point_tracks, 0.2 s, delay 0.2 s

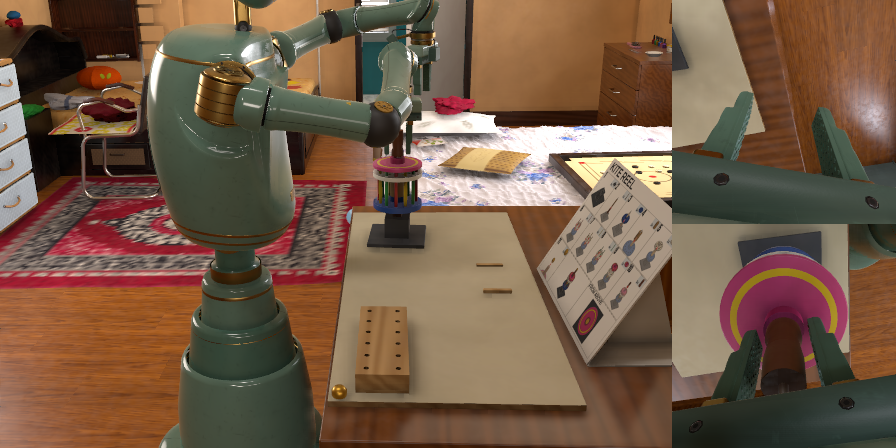R 148 -181 1852, 2 94 35, -100 1 3, 40. L 235 -370 2097, 3 93 35, 49 -32 81, 52. Base. Camera 730, -3 -94 -35
0: (396.8, 98.6, 1.811)
1: (409.0, 147.8, 1.852)
2: (383.9, 148.1, 1.853)
10: (421.5, 42.9, 2.054)
11: (426.2, 85.3, 2.126)
12: (415.8, 90.0, 2.068)
base: (0.000, 0.000, 0.000)

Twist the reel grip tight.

0: (396.8, 98.6, 1.811)
1: (400.6, 147.9, 1.853)
2: (392.3, 148.0, 1.853)
10: (421.4, 42.9, 2.054)
11: (426.2, 85.2, 2.126)
12: (415.8, 89.9, 2.068)
